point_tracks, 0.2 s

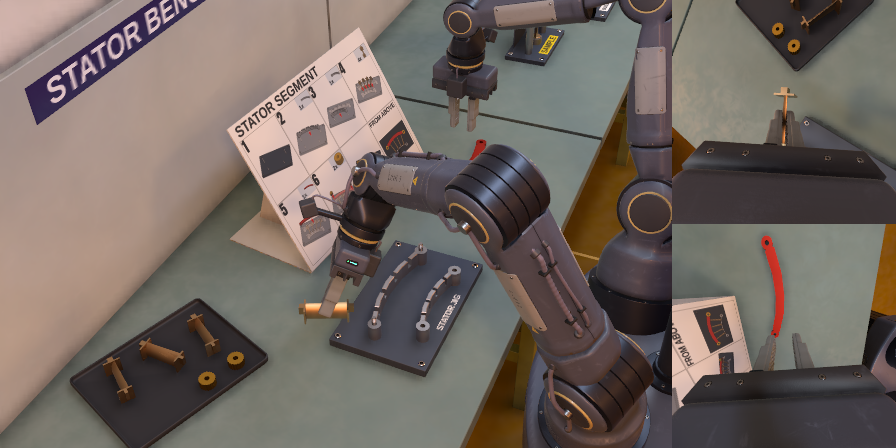R 243 -195 1610, 6 77 63, 85 29 -44, 24. L -14 127 1307, -37 86 35, 3 -36 93, 5. Base. Camera 1039, -6 -77 -64
0: (464.1, 65.0, 1.534)
1: (451.5, 118.1, 1.620)
2: (472.6, 123.6, 1.600)
10: (355.2, 238.9, 1.265)
11: (326.6, 301.6, 1.318)
12: (325.9, 308.8, 1.295)
base: (0.000, 0.000, 0.000)

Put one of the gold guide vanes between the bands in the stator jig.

0: (464.1, 64.9, 1.534)
1: (451.5, 118.1, 1.619)
2: (472.6, 123.5, 1.600)
10: (390.0, 229.7, 1.277)
11: (359.4, 291.3, 1.331)
12: (358.4, 297.0, 1.313)
